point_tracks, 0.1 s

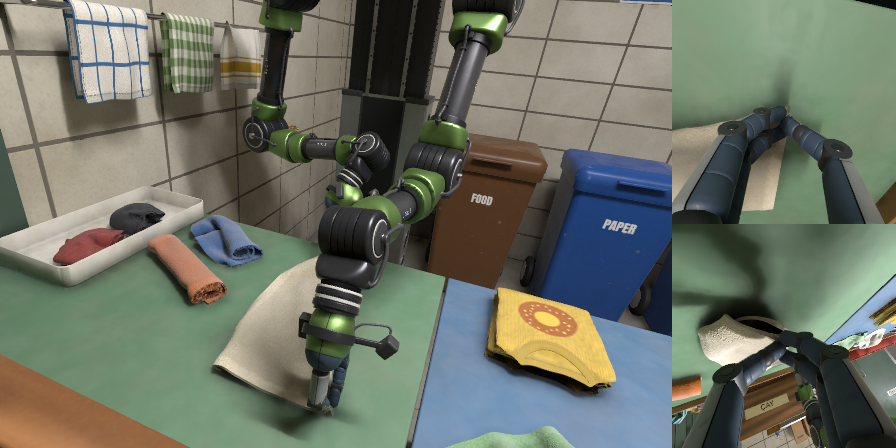R 21 49 851, 3 95 -31, 97 -10 -24, 0, tips 0 -7 145, 12 4 147, -12 0 146. L -16 243 528, -8 90 42, -30 38 -87, 0, tips 0 5 145, 12 -6 148, -12 -2 146. Base. Camera 1273, 8 -90 -43
0: (342.7, 195.2, 0.889)
1: (340.1, 245.1, 0.854)
2: (348.7, 244.3, 0.849)
3: (0.000, -0.007, 0.145)
4: (0.012, 0.004, 0.147)
5: (-0.012, 0.000, 0.146)
10: (330.4, 329.8, 0.477)
11: (321.2, 402.9, 0.519)
12: (325.9, 391.6, 0.537)
13: (0.000, 0.005, 0.145)
14: (0.012, -0.006, 0.148)
15: (-0.012, -0.002, 0.146)
base: (0.000, 0.000, 0.000)

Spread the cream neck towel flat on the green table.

0: (342.9, 195.5, 0.889)
1: (340.3, 245.4, 0.854)
2: (348.9, 244.6, 0.849)
3: (0.000, 0.004, 0.141)
4: (0.012, -0.005, 0.143)
5: (-0.012, -0.007, 0.142)
10: (332.1, 332.7, 0.478)
11: (323.0, 405.5, 0.520)
12: (327.5, 394.2, 0.537)
13: (0.000, -0.006, 0.140)
14: (0.012, 0.005, 0.143)
15: (-0.012, 0.006, 0.143)
